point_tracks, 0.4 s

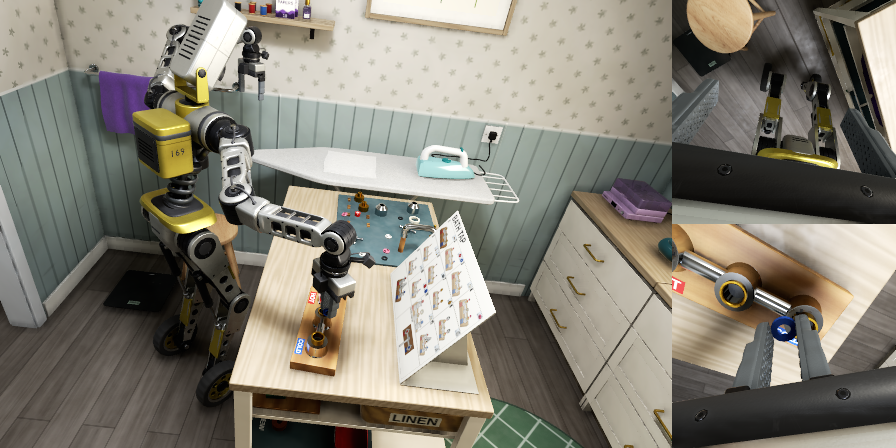R -18 203 1020, -11 83 54, 55 51 -67, 21. L -333 -515 1671, -11 84 53, 72 44 -54, 110. Base. Camera 852, 11 -84 -53
0: (333.1, 268.8, 0.956)
1: (323.0, 302.2, 1.034)
2: (332.3, 313.2, 1.007)
10: (250.4, 60.0, 1.607)
11: (260.6, 96.5, 1.636)
12: (240.2, 87.5, 1.706)
base: (0.000, 0.000, 0.000)

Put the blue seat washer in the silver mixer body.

0: (321.1, 283.7, 0.933)
1: (312.3, 317.2, 1.010)
2: (320.6, 328.4, 0.983)
10: (250.4, 60.1, 1.607)
11: (260.7, 96.5, 1.636)
12: (240.3, 87.6, 1.706)
